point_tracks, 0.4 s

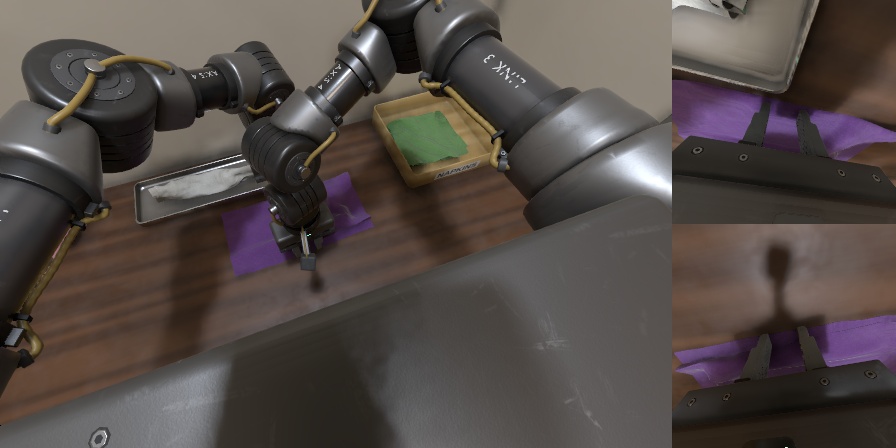R -61 50 634, 0 46 89, -91 37 -19, 36. L -114 -69 693, 10 67 74, 92 -34 18, 36. Base. Camera 600, 0 -46 -89
0: (300.7, 220.0, 0.527)
1: (318.6, 241.2, 0.639)
2: (294.4, 251.1, 0.629)
10: (273.3, 150.4, 0.605)
11: (297.7, 190.0, 0.698)
12: (275.1, 197.5, 0.688)
base: (0.000, 0.000, 0.000)

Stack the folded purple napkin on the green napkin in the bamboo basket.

0: (300.9, 221.6, 0.531)
1: (318.7, 242.4, 0.643)
2: (294.6, 252.3, 0.632)
10: (273.7, 152.5, 0.608)
11: (297.9, 191.5, 0.702)
12: (275.4, 199.1, 0.692)
